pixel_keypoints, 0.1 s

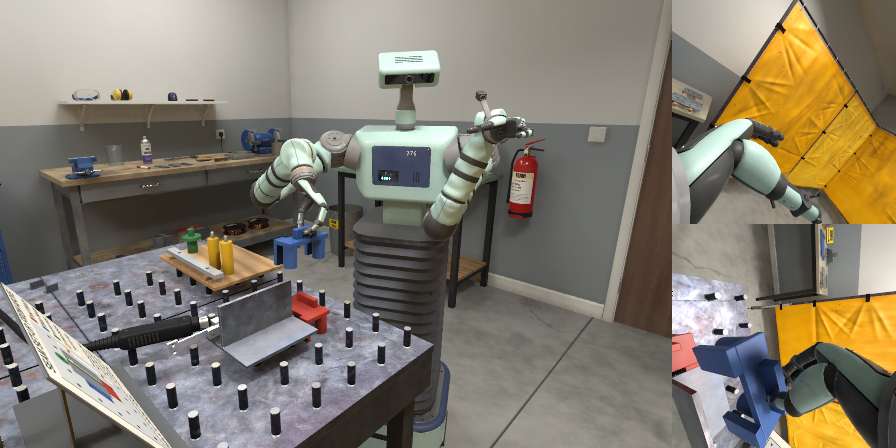R -73 14 955, -37 91 -18, 84 25 -48, 8, tips 14 28 104, 17 50 104, 4 48 106. L 313 -184 801, -72 27 -63, -68 -15 71, 81, tips 13 10 103, 18 -89 104, 3 -89 105. Base. Camera 1313, -1 -96 -28

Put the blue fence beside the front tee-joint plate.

R487438500464505498471509502t497522491i500490496m500487493 L683348500633359500681358500t500500500 B537543471
